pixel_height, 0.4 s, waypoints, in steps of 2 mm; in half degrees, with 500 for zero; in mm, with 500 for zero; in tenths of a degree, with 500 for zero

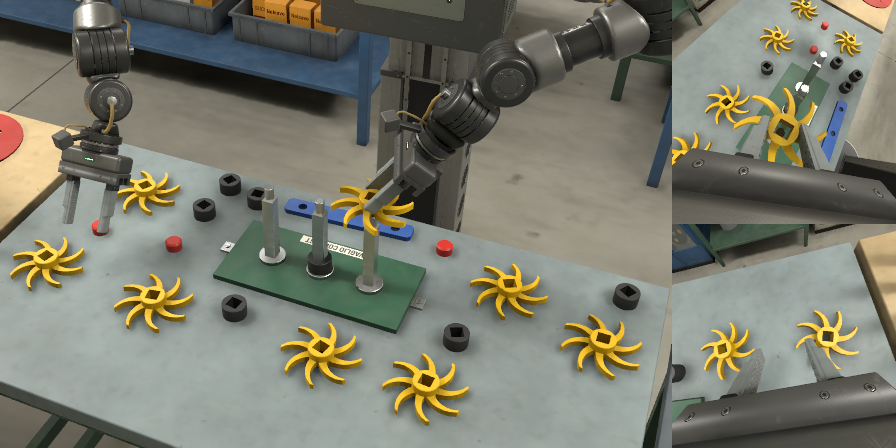R -416 973 1138, -20 81 -56, -94 0 34, 57. L 67 872 1087, -62 79 4, 7 0 100, 41. Base. Camera 1932, 1 65 76, 100 -1 0

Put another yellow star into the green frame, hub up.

R038233463497502501500 L373194530500500500490 B500500500
